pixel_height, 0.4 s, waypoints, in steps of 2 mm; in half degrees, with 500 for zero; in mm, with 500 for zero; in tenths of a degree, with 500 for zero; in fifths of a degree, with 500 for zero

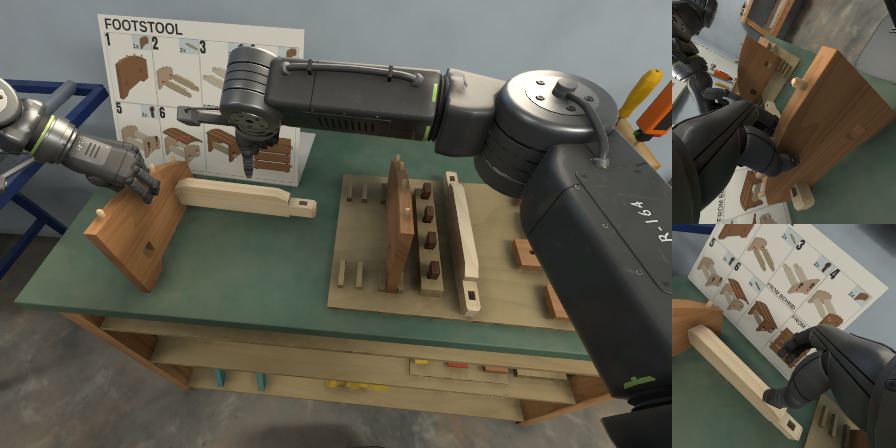R -143 371 431, -19 98 -5, -9 3 100, 46, tips 13 11 105, 20 69 105, 6 69 105, -9 34 50, -18 33 46. L -315 393 370, 4 97 26, -99 1 12, 13, tips 13 -25 104, 20 -50 105, 5 -50 105, -9 -36 47, -18 -36 42. Base. Head -4 51. Camera 1275, 0 79 62, 100 0 0

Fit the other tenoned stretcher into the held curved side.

R346133480497442503508t500496500i500504500m500504500r500500504l501499503 L141195440500500500488t503480493i498510496m500509496r500501500l500500500 B500500500
